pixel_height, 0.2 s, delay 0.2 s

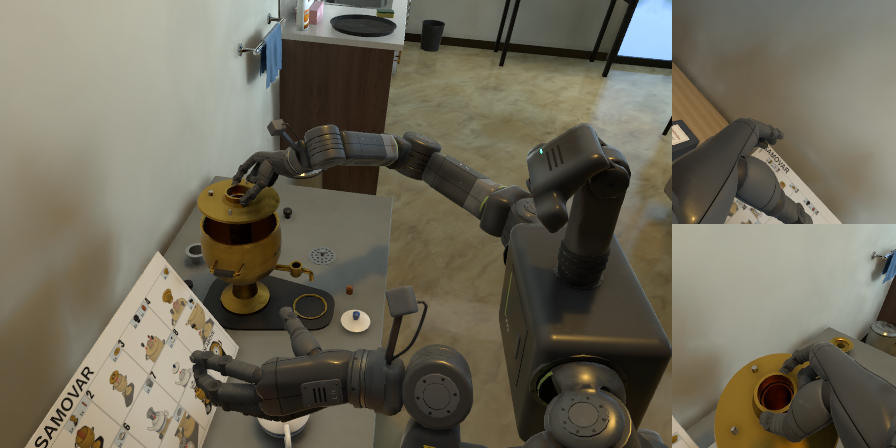R -166 596 898, -60 74 -29, -42 1 91, 34, tips 22 13 125, 21 79 126, 6 45 63, -10 43 56, -22 42 51. L -77 456 384, -64 24 73, 75 1 66, 96, tips 15 12 123, 21 -106 124, 4 -106 125, -13 -107 122, -28 -104 102. Base. Camera 921, 4 60 80, 100 -6 0

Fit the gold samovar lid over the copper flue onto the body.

R242194318500500500485t503538489i499461487m500500500r500500500l501499500 L246337465500500500500 B500500500
